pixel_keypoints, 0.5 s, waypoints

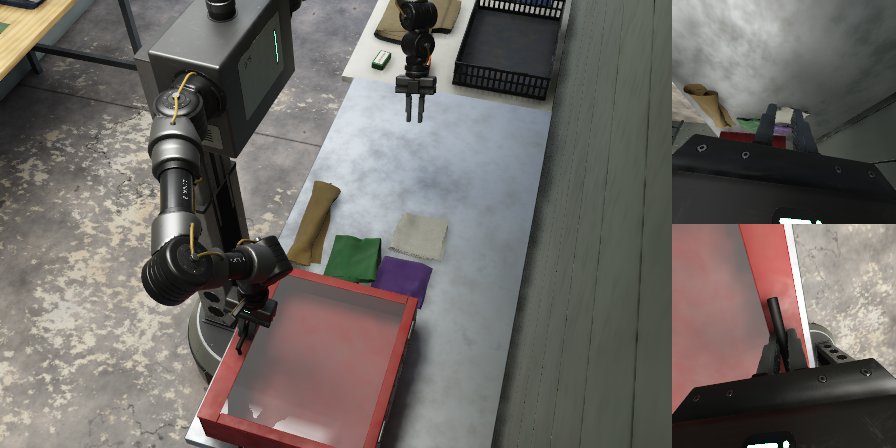R -211 255 1638, -19 71 68, -94 -33 8, 12. L 228 -308 2035, -1 94 33, 95 11 -28, 22. Base. Camera 1545, -3 -64 -77

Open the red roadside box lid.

R415603488415656489405651489 L579279500 B500500500
